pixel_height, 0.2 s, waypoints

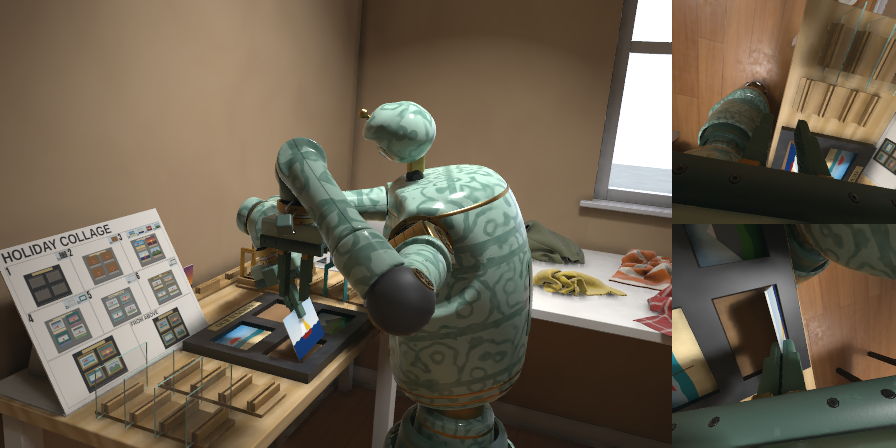R -50 501 1250, 42 90 -10, 83 -43 -36, 1. L -48 369 1013, -1 100 0, -92 0 40, 26. Base. Camera 605, 1 24 97, 100 -6 0

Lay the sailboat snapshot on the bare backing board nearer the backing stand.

R296315096501500499499 L293290236
